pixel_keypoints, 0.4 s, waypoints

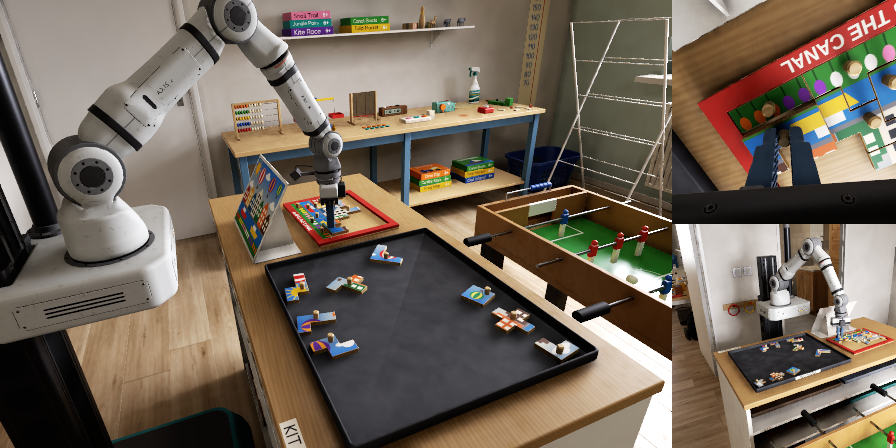R -15 -6 1175, 5 91 42, -3 -42 91, 10. Base. Camera 536, -5 -90 -42

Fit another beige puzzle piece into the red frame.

R491439502494501506494496498
